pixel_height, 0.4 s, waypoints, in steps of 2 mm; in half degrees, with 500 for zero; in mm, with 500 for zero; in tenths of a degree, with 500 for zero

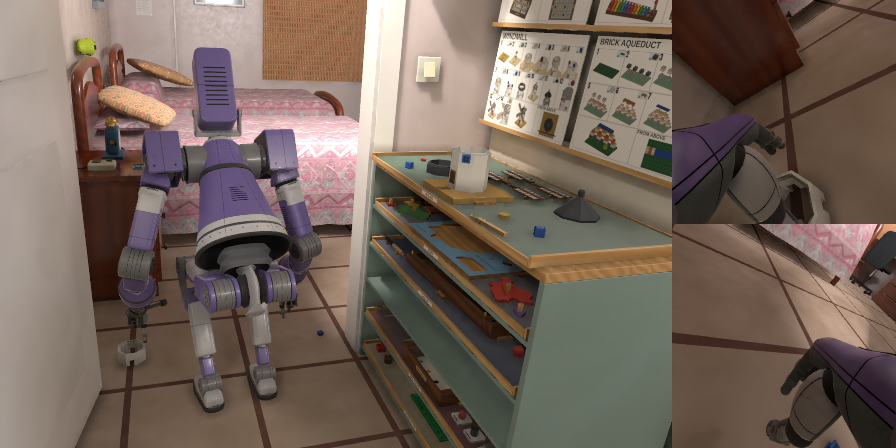R -148 1151 2015, 0 100 0, 36 0 93, 20, tips 15 23 124, 15 72 126, 6 43 74, -10 40 66. L -672 1125 1773, 0 100 0, 53 0 -85, 96, tips 16 13 123, 23 -104 125, 6 -106 125, -10 -41 66. Base. Camera 1235, 2 35 94, 100 -5 0

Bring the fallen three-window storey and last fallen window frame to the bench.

R290313040501511500501t500499500i500500500m500500500r500500500 L138332054500492500500t500500500i500499500m500500500r500500500
